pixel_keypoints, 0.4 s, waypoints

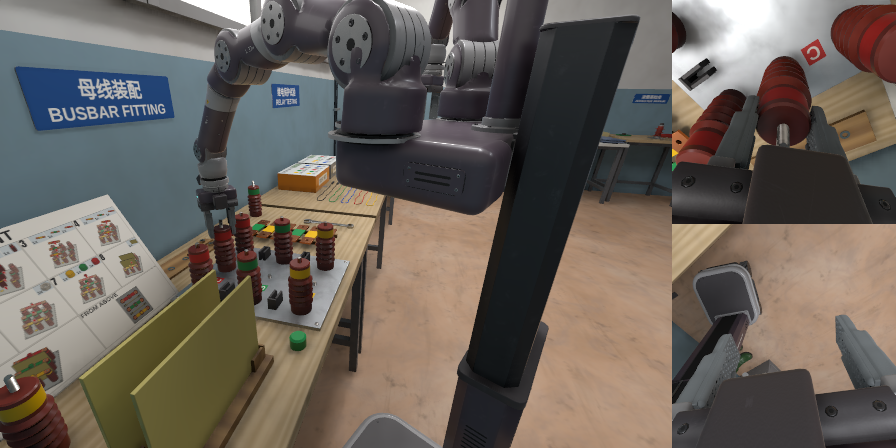R 304 -361 1044, -1 92 39, 64 -29 71, 94. L -319 19 873, -1 92 38, -85 20 -50, 47. Base. Camera 1351, 1 -92 -39

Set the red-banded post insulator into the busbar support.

R594279499582339500596337500 L380450502375515504397508500 B500500500
